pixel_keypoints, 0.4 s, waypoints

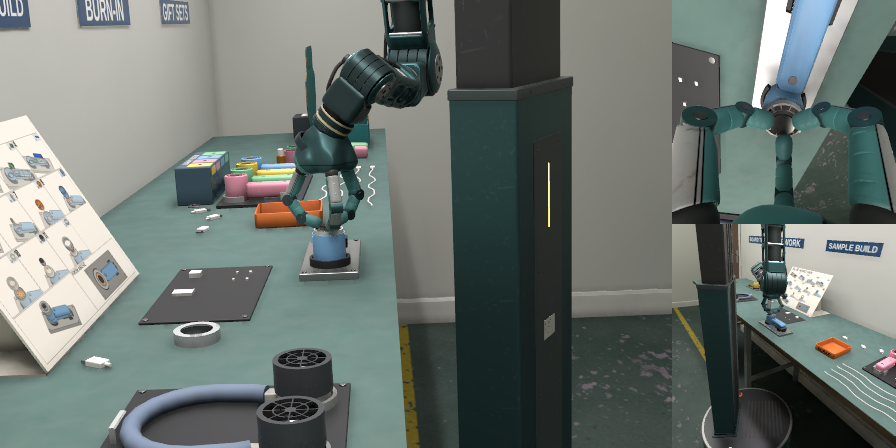R -11 8 1418, 5 98 21, 95 2 -31, 21, tips 0 -20 135, 16 9 135, -16 9 135. Base. Camera 379, -5 -98 -21

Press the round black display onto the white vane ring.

R488408502485521501501522504t500521486i475485477m525486477 B500500500
